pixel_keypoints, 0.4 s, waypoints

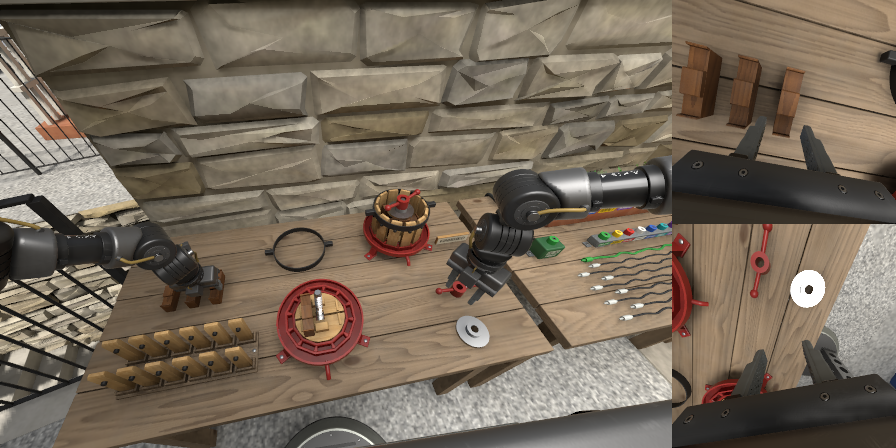R 306 163 622, -1 69 72, 65 55 -52, 50. L -387 195 777, -5 48 88, 98 -13 12, 48. Base. Camera 775, 0 -69 -73

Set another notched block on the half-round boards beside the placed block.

R644555500 L363588546 B500500500
